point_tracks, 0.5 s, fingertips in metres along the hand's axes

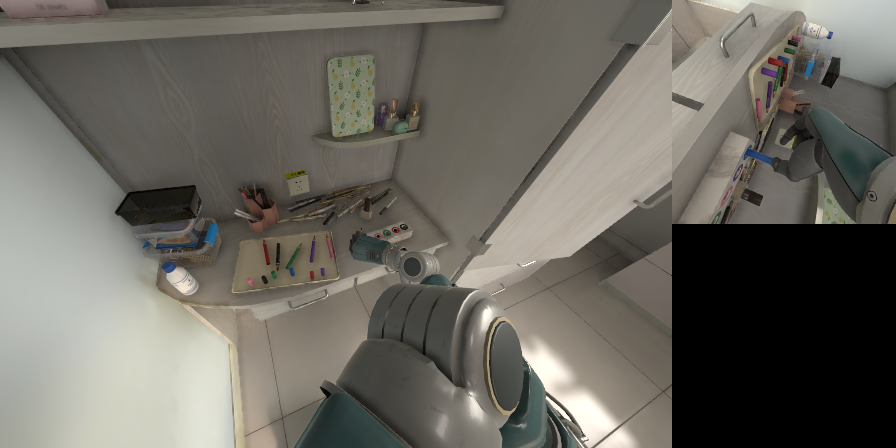R 78 55 705, -7 -34 94, -100 8 -4, 12, tips 15 28 125, 15 66 126, 7 43 71, -10 40 65, -21 39 58. Base. Head -53 47. Camera 656, 0 -68 -74
0: (367.7, 259.4, 0.593)
1: (364.8, 240.0, 0.706)
2: (354.8, 240.9, 0.705)
3 thumb: (0.015, 0.028, 0.125)
4 index: (0.015, 0.066, 0.126)
5 middle: (0.007, 0.043, 0.071)
6 ring: (-0.010, 0.040, 0.065)
7 little: (-0.021, 0.039, 0.058)
base: (0.000, 0.000, 0.000)
head: (-0.924, 0.825)

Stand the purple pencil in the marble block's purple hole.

0: (343.8, 237.9, 0.598)
1: (355.4, 239.8, 0.711)
2: (345.9, 237.2, 0.718)
3 thumb: (0.015, 0.027, 0.125)
5 middle: (0.006, 0.043, 0.073)
7 little: (-0.021, 0.039, 0.059)
base: (0.000, 0.000, 0.001)
